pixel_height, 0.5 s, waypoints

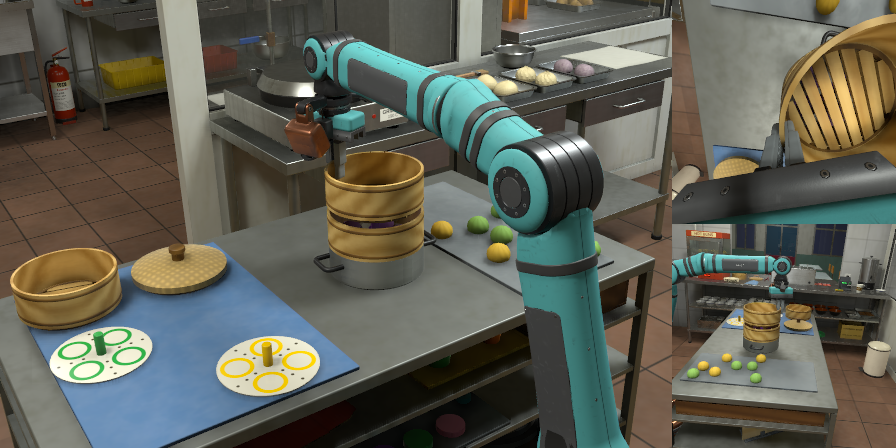R -22 550 1449, 0 100 0, 79 0 -61, 5. Base. Camera 736, -2 42 91, 100 4 0

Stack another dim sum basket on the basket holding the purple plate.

R336178169500501500495
